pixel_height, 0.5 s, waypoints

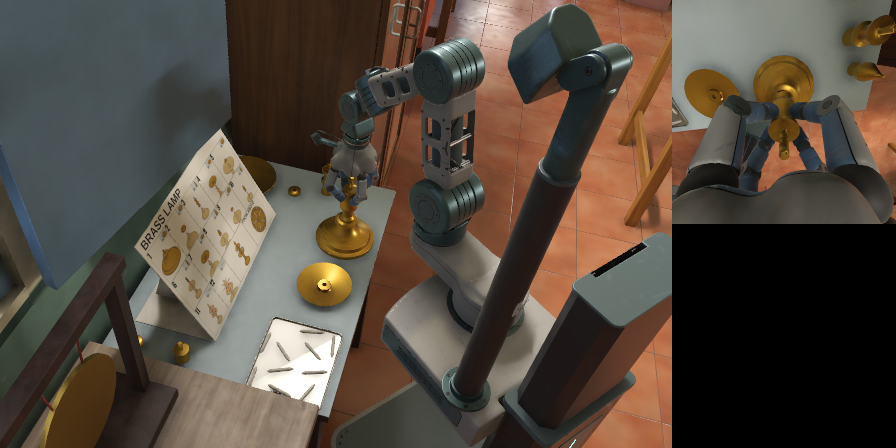R 111 1058 1131, 0 100 0, 92 -1 38, 26, tips 0 -23 157, 23 0 157, 0 23 157, -23 0 157. Base. Camera 1217, 5 72 69, 100 -7 0

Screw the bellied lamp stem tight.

R349192159499372500505t500498501i502500501m500502501r498500500 B500500500
